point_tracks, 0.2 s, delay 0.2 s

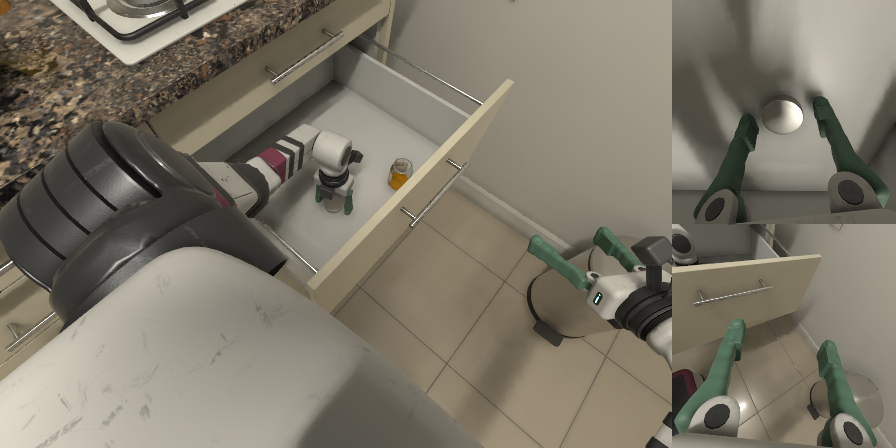R 350 28 480, -11 -55 83, 99 -11 5, 90. L -5 -58 852, 0 45 89, 89 40 -20, 70. Camera 757, 0 -45 -90
0: (642.6, 302.7, 0.381)
1: (534.7, 246.2, 0.477)
2: (605.1, 237.5, 0.483)
10: (332.8, 174.6, 0.745)
11: (348.4, 207.8, 0.843)
12: (318.0, 194.6, 0.861)

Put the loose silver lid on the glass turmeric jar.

0: (642.6, 302.6, 0.381)
1: (534.7, 246.2, 0.477)
2: (605.1, 237.5, 0.483)
10: (332.1, 176.2, 0.753)
11: (347.6, 208.8, 0.851)
12: (317.5, 195.7, 0.869)
